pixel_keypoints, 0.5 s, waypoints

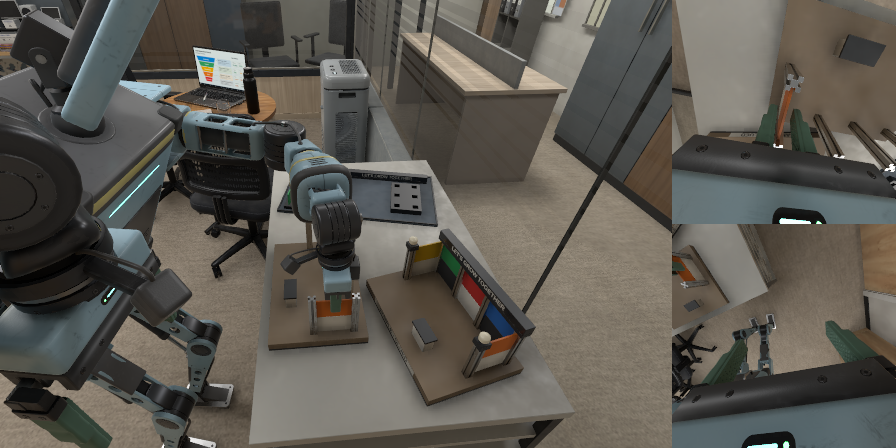R -188 130 320, 0 77 64, -9 64 -77, 110. L -2 158 711, -1 77 63, -9 -63 77, 20. Base. Camera 699, 1 -77 -63

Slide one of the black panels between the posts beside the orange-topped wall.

R235577503330622501252825499 L497532490496586491498608491
